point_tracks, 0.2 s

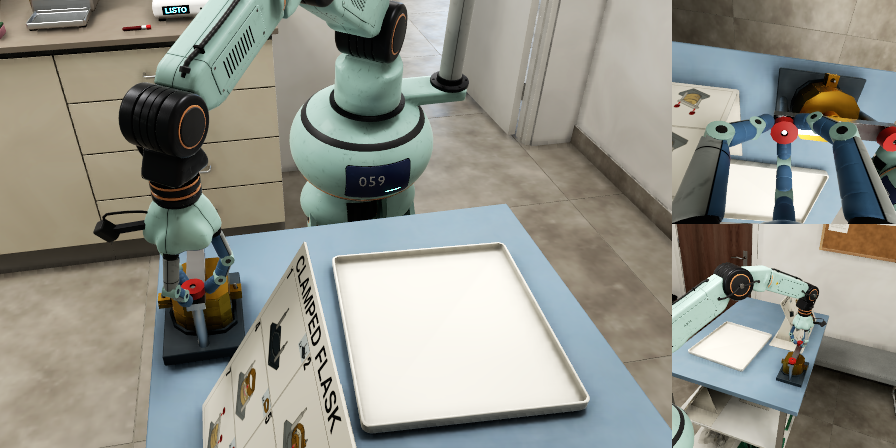R -195 86 827, -2 80 60, 21 -58 79, 26, tips 0 -21 146, 18 11 146, -19 11 146. Base. Camera 693, -1 -81 -59
0: (179.6, 214.4, 0.756)
1: (184.4, 297.5, 0.809)
2: (198.1, 274.9, 0.846)
3: (0.000, -0.021, 0.146)
4: (0.018, 0.011, 0.146)
5: (-0.019, 0.011, 0.146)
base: (0.000, 0.000, 0.000)

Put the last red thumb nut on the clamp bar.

0: (179.6, 215.2, 0.757)
1: (184.4, 299.9, 0.807)
2: (198.1, 274.1, 0.849)
3: (0.000, -0.024, 0.146)
4: (0.021, 0.013, 0.146)
5: (-0.022, 0.013, 0.146)
